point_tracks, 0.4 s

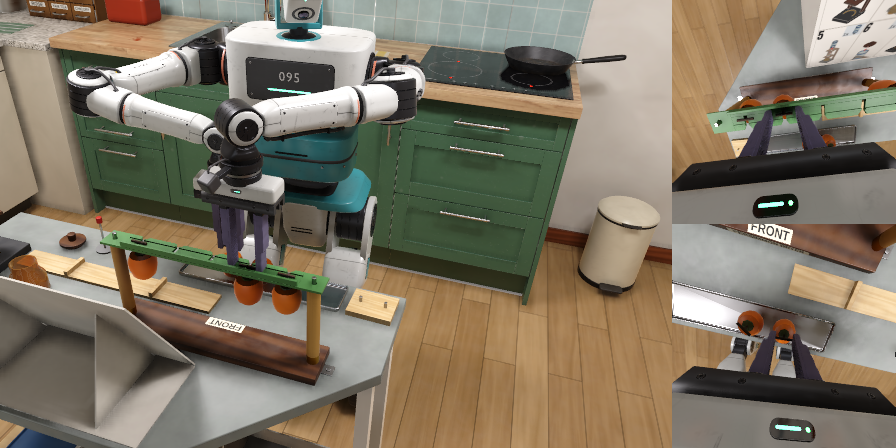R -236 42 1257, -4 85 53, -98 -14 15, 30. L -157 65 990, -4 85 53, -95 -19 23, 43. Base. Camera 806, 3 -85 -53
0: (226.1, 195.1, 1.194)
1: (240.3, 243.5, 1.253)
2: (219.0, 240.3, 1.261)
10: (242.5, 200.6, 0.927)
11: (229.8, 256.0, 0.998)
12: (262.3, 263.3, 0.983)
base: (0.000, 0.000, 0.000)

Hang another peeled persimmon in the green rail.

0: (224.7, 177.3, 1.171)
1: (238.7, 227.4, 1.231)
2: (218.2, 224.4, 1.238)
10: (242.5, 200.5, 0.927)
11: (229.8, 255.9, 0.998)
12: (262.3, 263.2, 0.983)
